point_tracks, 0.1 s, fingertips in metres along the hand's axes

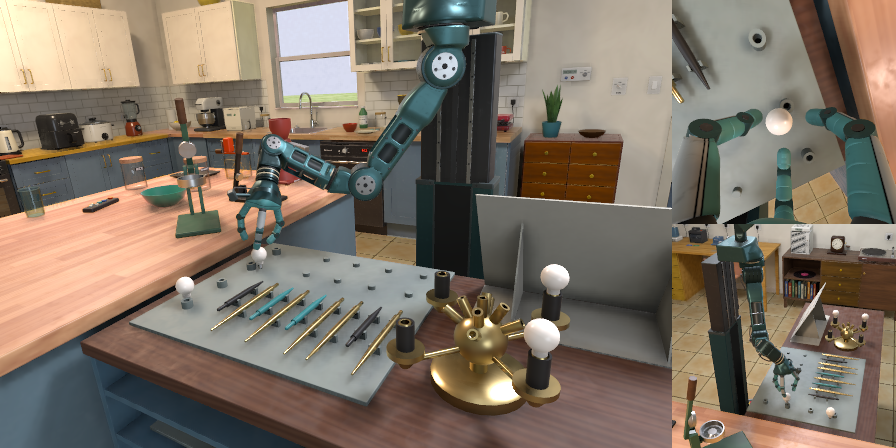R -207 41 1147, -20 94 27, -14 -30 94, 59, tips 0 -38 153, 33 19 153, -32 19 152. Base. Camera 481, -6 -95 -31
0: (263.9, 195.0, 1.115)
1: (256.4, 243.6, 1.110)
2: (257.4, 233.6, 1.185)
3 thumb: (0.000, -0.038, 0.153)
4 index: (0.033, 0.019, 0.153)
5 middle: (-0.032, 0.019, 0.152)
base: (0.000, 0.000, 0.000)

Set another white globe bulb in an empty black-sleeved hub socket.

0: (264.1, 196.6, 1.116)
1: (256.5, 245.1, 1.112)
2: (257.5, 235.0, 1.186)
